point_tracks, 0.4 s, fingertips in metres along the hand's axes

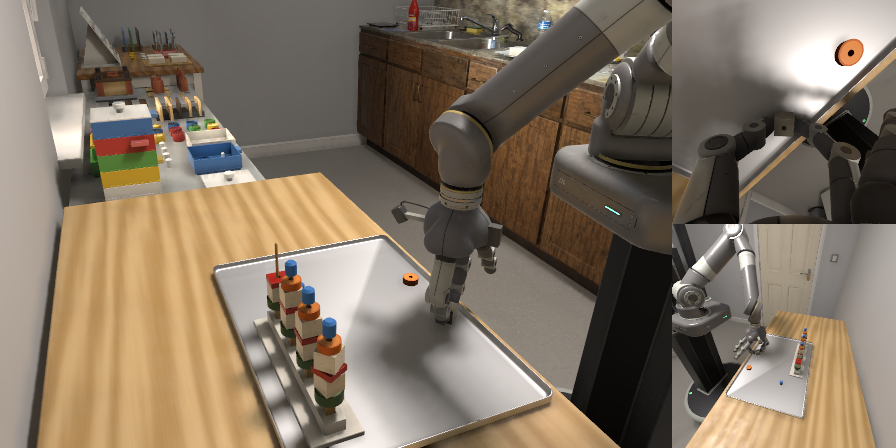R 179 126 857, -1 90 44, 51 -37 77, 24, tips 0 -24 176, 30 125 157, 0 23 179, -30 125 157. Base. Camera 519, 1 -90 -44
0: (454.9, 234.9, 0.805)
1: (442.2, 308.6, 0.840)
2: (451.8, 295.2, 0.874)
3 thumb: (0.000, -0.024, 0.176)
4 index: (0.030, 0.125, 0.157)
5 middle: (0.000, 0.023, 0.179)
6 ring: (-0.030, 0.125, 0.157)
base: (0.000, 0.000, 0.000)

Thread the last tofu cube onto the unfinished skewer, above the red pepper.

0: (453.8, 221.7, 0.795)
1: (442.8, 294.2, 0.837)
2: (449.0, 286.2, 0.858)
3 thumb: (0.000, -0.021, 0.175)
4 index: (0.030, 0.116, 0.164)
5 middle: (0.000, 0.016, 0.177)
6 ring: (-0.030, 0.117, 0.164)
